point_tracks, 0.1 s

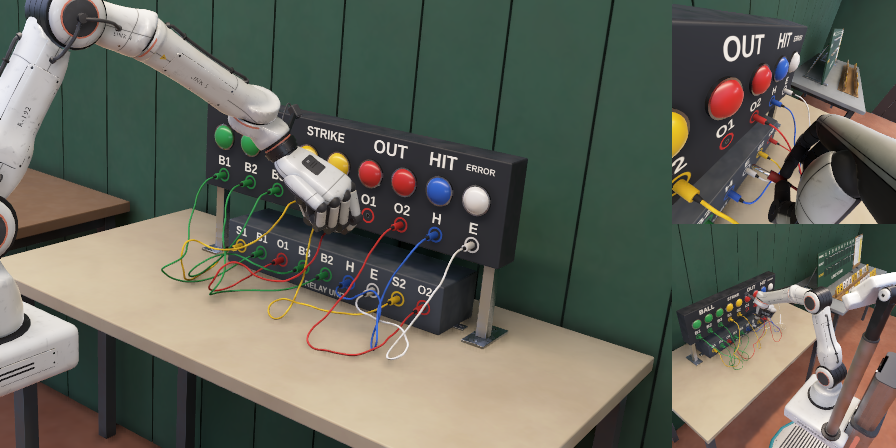R -8 17 1818, 8 81 58, 86 23 -44, 0, tips 25 51 154, 26 77 157, 10 64 89, -15 62 79, -32 60 72. Base. Camera 755, 7 -95 -30
0: (325.8, 180.7, 1.749)
1: (326.4, 230.1, 1.822)
2: (335.1, 232.5, 1.813)
3: (0.025, 0.051, 0.154)
4: (0.026, 0.077, 0.157)
5: (0.010, 0.064, 0.089)
6: (-0.015, 0.062, 0.079)
7: (-0.032, 0.060, 0.072)
base: (0.000, 0.000, 0.000)

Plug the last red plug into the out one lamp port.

0: (329.5, 185.1, 1.758)
1: (335.5, 229.3, 1.842)
2: (343.5, 232.2, 1.832)
3: (0.029, 0.071, 0.144)
4: (0.030, 0.058, 0.144)
5: (0.009, 0.064, 0.089)
7: (-0.031, 0.060, 0.072)
